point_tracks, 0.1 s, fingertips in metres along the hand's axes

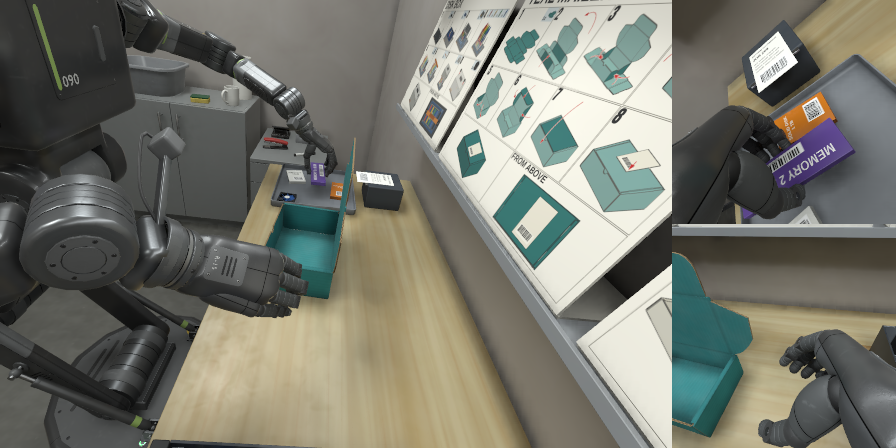R -100 71 436, -4 32 95, 99 17 -1, 65, tips 15 7 124, 21 87 125, 4 87 125, -13 87 122, -27 89 109. L -57 -170 1016, -14 82 55, -99 -9 -11, 40, tips 16 -19 124, 21 -74 125, 4 -74 125, -13 -74 122, -27 -71 109. Base. Camera 1303, 13 -83 -55
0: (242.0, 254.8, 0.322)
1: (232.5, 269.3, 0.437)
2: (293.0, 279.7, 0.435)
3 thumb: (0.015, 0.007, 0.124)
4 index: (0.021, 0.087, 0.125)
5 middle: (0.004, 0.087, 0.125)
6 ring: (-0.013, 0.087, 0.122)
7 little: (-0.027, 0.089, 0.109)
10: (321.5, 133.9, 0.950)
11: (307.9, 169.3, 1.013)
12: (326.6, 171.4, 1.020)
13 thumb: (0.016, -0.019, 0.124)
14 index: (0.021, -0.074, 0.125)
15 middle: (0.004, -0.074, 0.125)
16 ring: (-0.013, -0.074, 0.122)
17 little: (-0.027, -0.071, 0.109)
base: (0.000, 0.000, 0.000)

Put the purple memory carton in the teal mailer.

0: (241.3, 254.8, 0.322)
1: (231.9, 269.3, 0.436)
2: (292.6, 279.6, 0.435)
5 middle: (0.004, 0.086, 0.125)
6 ring: (-0.013, 0.087, 0.121)
10: (320.5, 127.0, 0.912)
11: (308.9, 164.5, 0.976)
12: (323.5, 166.3, 0.980)
13 thumb: (0.015, -0.033, 0.122)
14 index: (0.021, -0.067, 0.124)
15 middle: (0.004, -0.070, 0.124)
16 ring: (-0.012, -0.072, 0.122)
17 little: (-0.027, -0.072, 0.109)
